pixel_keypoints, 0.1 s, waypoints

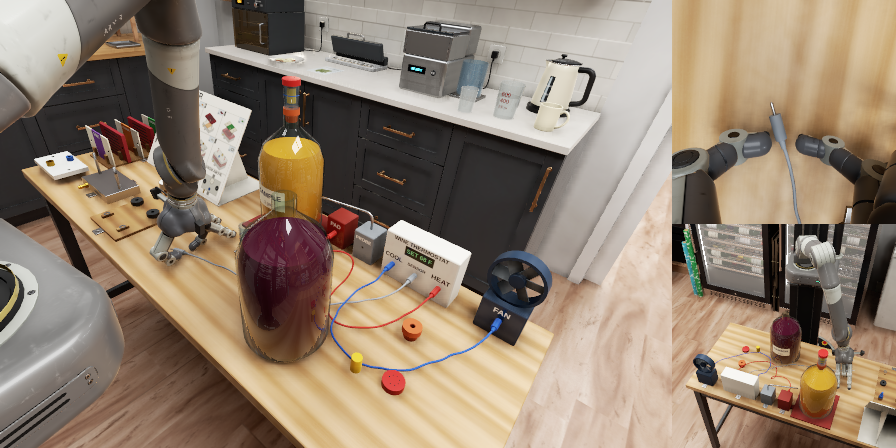R -377 72 935, -24 70 67, 59 -45 67, 24, tips 0 -25 158, 30 125 157, 0 22 160, -30 123 158. Base. Camera 610, 6 -83 -56

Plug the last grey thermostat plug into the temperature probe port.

R348491499344546503355536496t500505500i500499501m500496500r500502498 B500500500
